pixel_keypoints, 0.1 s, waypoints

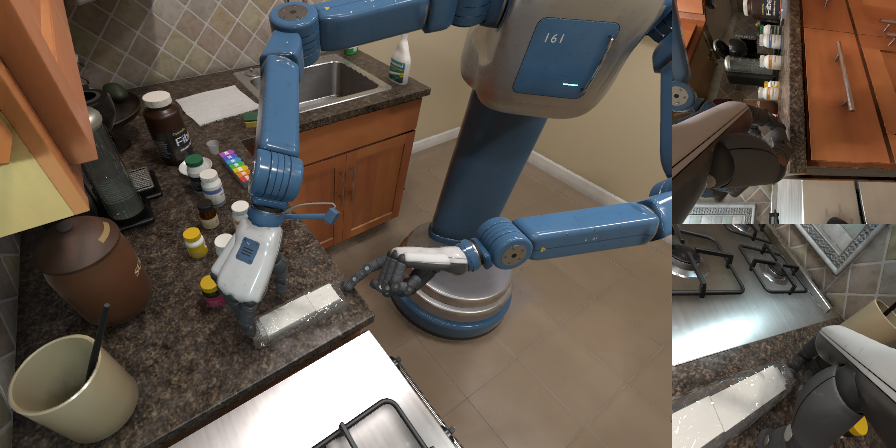R -140 170 691, 0 66 75, -45 67 -59, 55, tips 21 14 177, 21 119 178, 9 62 106, -14 57 94, -30 56 85. L 102 182 722, -53 85 1, 84 52 -15, 0, tips 47 -111 134, 41 -156 172, 8 -57 91, -14 -53 83, -31 -53 77. Camera 642, 2 -71 -70

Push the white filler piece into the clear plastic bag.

R422575500441602498422645503t500500500i500500500m500500499r500500499l500500499 L576554500552629502544621501t500500500i500500500m500501501r500500500l500500501
